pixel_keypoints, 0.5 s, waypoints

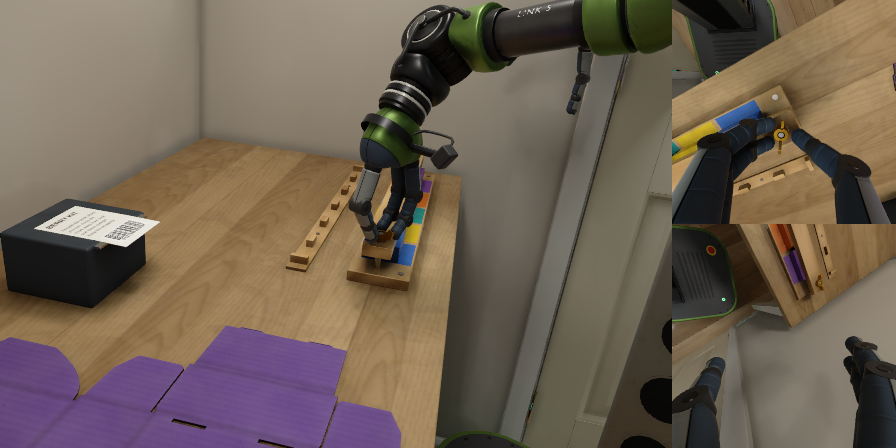R 367 -256 1075, -41 71 57, -70 -65 31, 126, tips 0 -75 146, 12 74 147, -12 74 147. L 57 5 766, -9 92 39, -70 22 -69, 17, tips 0 17 146, 12 -18 146, -12 -17 147. Base. Camera 373, 9 -92 -39

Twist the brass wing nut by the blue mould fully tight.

R744197500i500500500m500500500 L556368500538507508549501492t500476491i500517495m500518494 B500500500
